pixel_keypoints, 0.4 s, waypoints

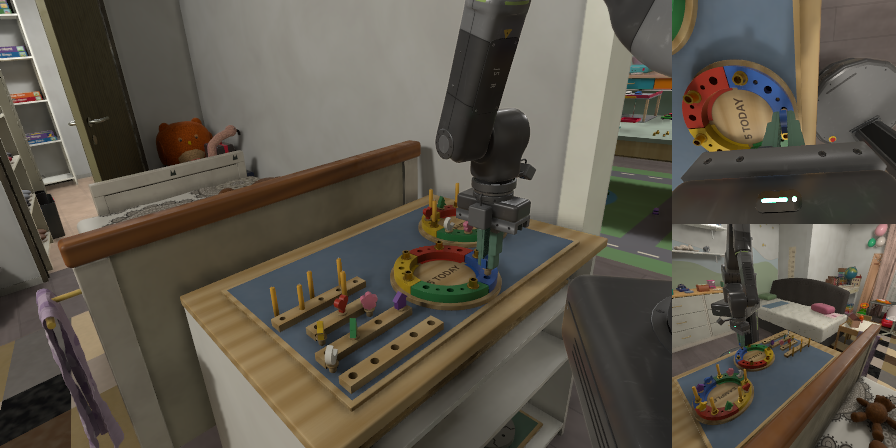R 273 64 732, 9 92 39, 62 26 -74, 8. Base. Camera 439, -9 -92 -39

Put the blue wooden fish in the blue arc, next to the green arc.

R655463504645554500655559508
